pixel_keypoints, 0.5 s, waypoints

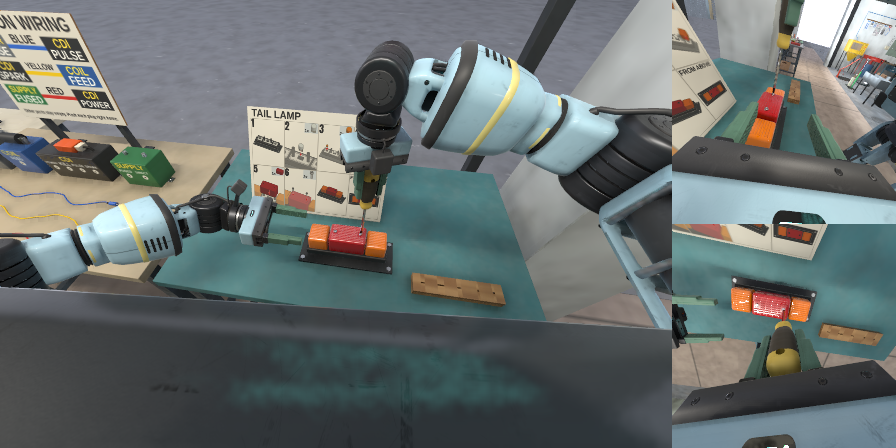R 65 -69 487, 0 61 79, 97 -19 15, 32. L -86 6 565, 99 15 8, -7 79 -61, 70. Base. Head 4 52. Camera 596, 0 -62 -79

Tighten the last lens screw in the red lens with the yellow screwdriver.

R541369501531458483533437520 L411491500
